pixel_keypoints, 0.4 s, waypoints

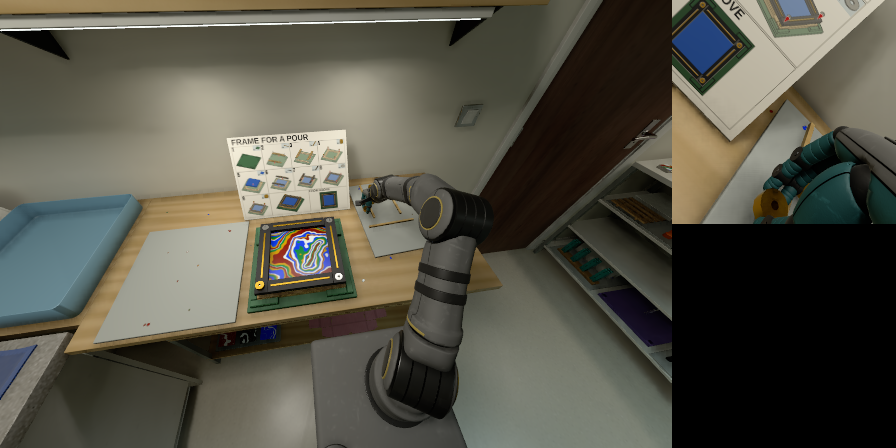R 118 -62 869, 0 66 75, -15 -74 65, 17, tips 12 22 105, 20 51 106, 6 52 105. Base. Head -9 49. Camera 653, 0 -66 -75

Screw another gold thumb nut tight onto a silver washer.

R533437497530477503528471491t503519494i498488496m499493497 B500500500 E500499
